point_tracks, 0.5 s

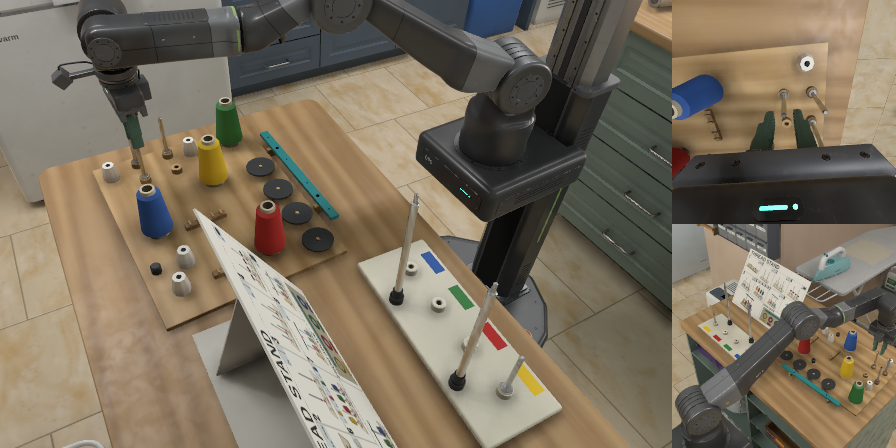R -376 -163 1038, -4 70 71, -52 -62 58, 24. Base. Camera 764, 4 -70 -72
0: (118.1, 79.2, 0.952)
1: (137.2, 142.3, 1.026)
2: (129.9, 129.8, 1.051)
base: (0.000, 0.000, 0.000)

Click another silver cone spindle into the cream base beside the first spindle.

0: (122.3, 95.1, 0.975)
1: (140.7, 155.7, 1.048)
2: (133.4, 143.1, 1.073)
